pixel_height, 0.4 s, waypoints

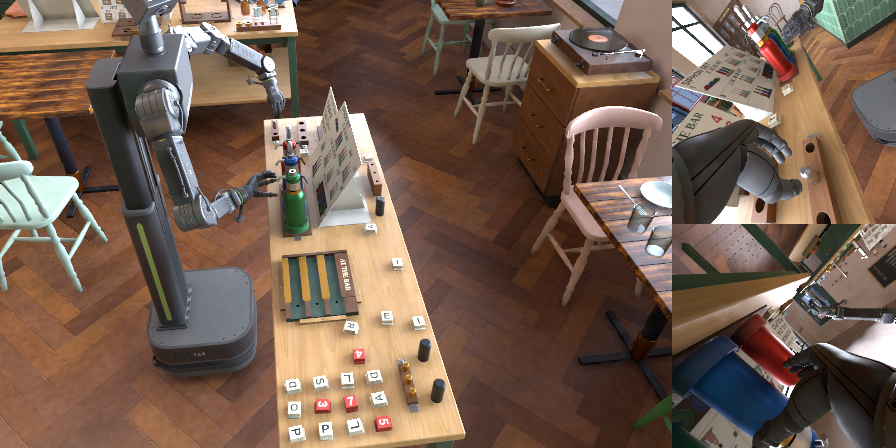R -228 1201 1561, 99 0 11, -11 0 99, 81, tips 13 -8 104, 18 87 105, 3 87 105, -11 87 102, -23 85 87. L -273 1217 2103, 0 100 0, -51 0 86, 28, tips 12 -19 105, 20 -60 105, 5 -60 105, -9 -34 55, -18 -33 50. Base. Camera 1312, 0 66 75, 100 1 0

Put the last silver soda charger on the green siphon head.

R273186111t500499500i500500500m500500500r500500500l500501499 L274122052500500500501t500500500i500500500m500500500l500500500 B500500500
